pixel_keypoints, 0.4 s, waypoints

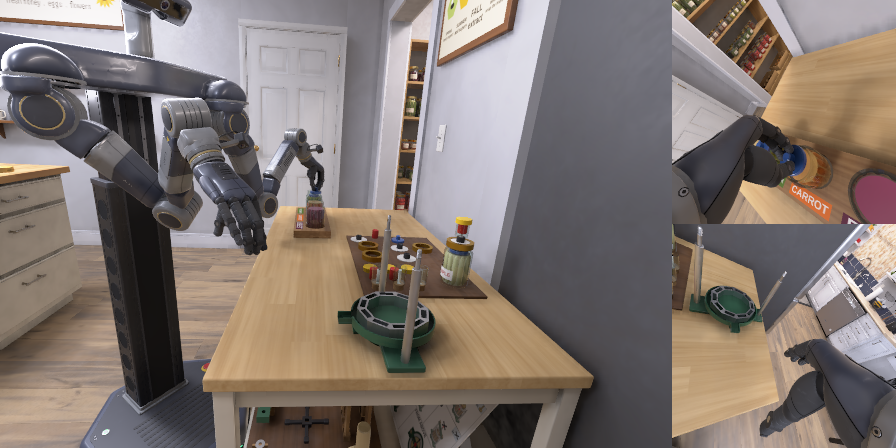R -180 25 583, -5 96 28, 82 20 -53, 96, tips 15 -12 123, 21 106 124, 4 106 125, -13 107 122, -28 104 102. L -89 -158 1364, -6 96 28, -60 19 -78, 7, tips 15 -36 124, 24 -60 125, 6 -57 125, -10 -43 56, -22 -41 51. Base. Camera 406, 5 -96 -28

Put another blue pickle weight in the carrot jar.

R400421499 L480403501478446505480445498t500492497i499504498m500503498r500500500l501501501 B500500500
